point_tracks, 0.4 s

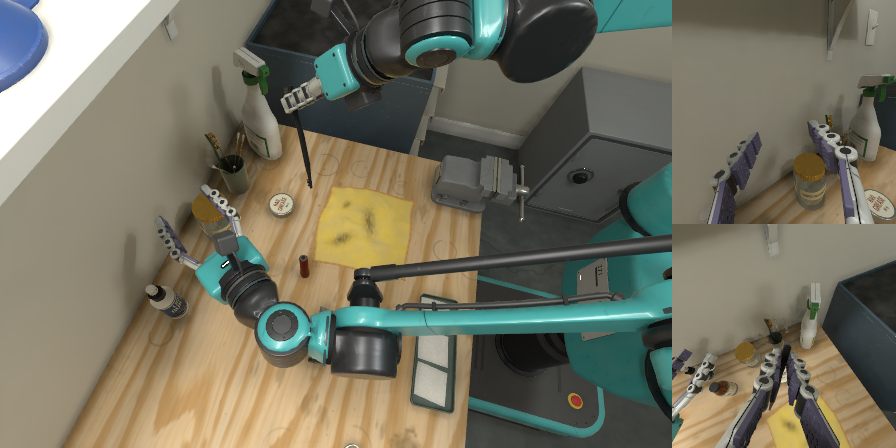R -61 -192 534, -62 2 79, 70 -45 56, 9. L -232 -20 539, -66 -63 42, 75 -62 25, 70. Camera 1498, 4 -47 -88
0: (344.9, 72.0, 0.440)
1: (288.5, 102.4, 0.526)
2: (302.7, 97.7, 0.543)
10: (227.1, 261.6, 0.489)
11: (211.1, 193.0, 0.550)
12: (162.1, 228.0, 0.528)

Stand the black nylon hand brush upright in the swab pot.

0: (298.6, 69.4, 0.462)
1: (240.5, 86.2, 0.532)
2: (249.0, 80.5, 0.543)
10: (227.0, 261.7, 0.489)
11: (211.0, 193.1, 0.550)
12: (161.9, 227.9, 0.528)
